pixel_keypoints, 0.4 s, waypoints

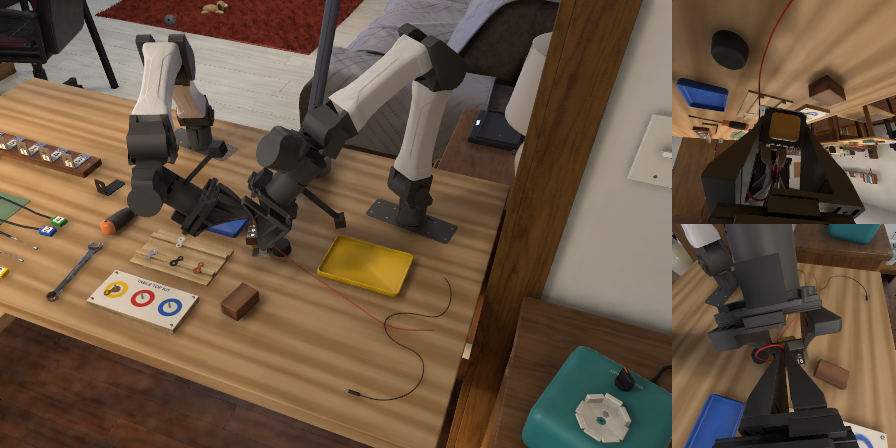R -160 -23 1116, 80 50 31, -1 54 -84, 5. L -132 26 1146, -66 62 42, -2 54 -84, 51. Camera 859, 2 -76 -65

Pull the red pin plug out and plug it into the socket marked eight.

R357433505414479502412487506 L470459500429533505432506497
